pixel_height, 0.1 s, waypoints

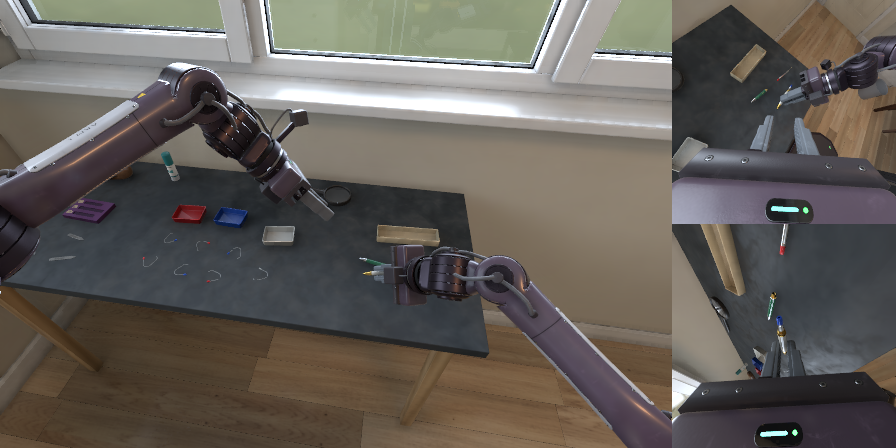R 97 604 434, -44 72 54, 3 62 -79, 9. L -25 429 454, 64 77 -2, 31 -28 -91, 30. Camera 676, 0 72 70, 100 0 0

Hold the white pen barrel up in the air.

R380273070491515505491 L322208247499500499500
